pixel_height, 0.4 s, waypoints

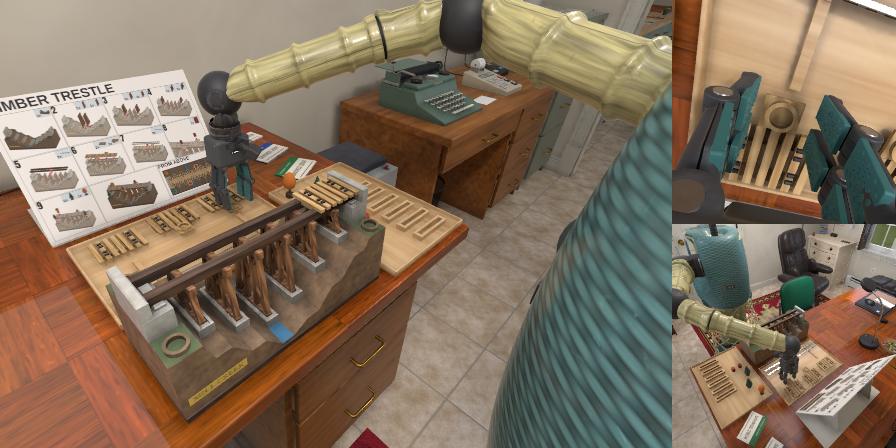R -216 468 757, 0 100 0, -69 0 -72, 47. Base. Camera 525, 3 58 81, 100 -4 0

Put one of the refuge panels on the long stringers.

R234204031500500500500 B500500500
